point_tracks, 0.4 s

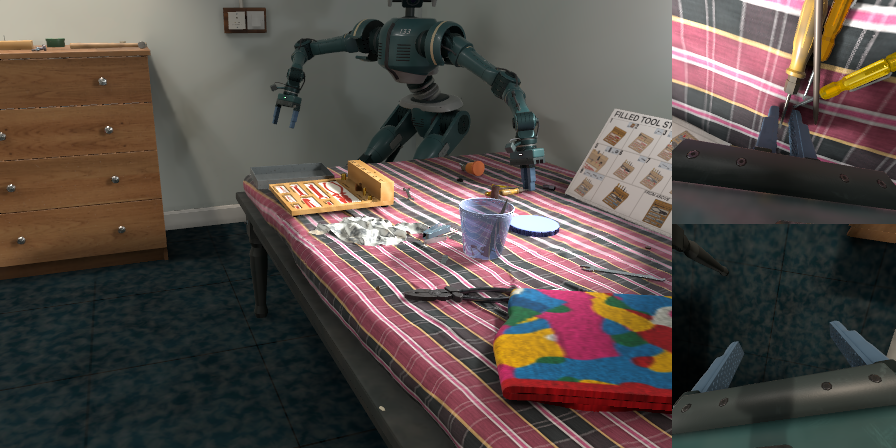R -224 -430 2594, -25 96 12, -67 -26 70, 110. L 622 -119 1955, 11 99 11, -41 -5 91, 14. Base. Camera 575, 0 -94 -34
0: (289.3, 94.7, 2.580)
1: (291.9, 124.6, 2.549)
2: (273.4, 120.2, 2.640)
10: (525.4, 148.7, 1.942)
11: (524.4, 186.1, 1.971)
12: (531.9, 186.1, 1.939)
base: (0.000, 0.000, 0.000)

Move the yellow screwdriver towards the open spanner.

0: (289.3, 94.7, 2.580)
1: (291.8, 124.6, 2.549)
2: (273.4, 120.2, 2.640)
10: (525.4, 148.4, 1.942)
11: (525.7, 185.8, 1.964)
12: (530.5, 185.8, 1.945)
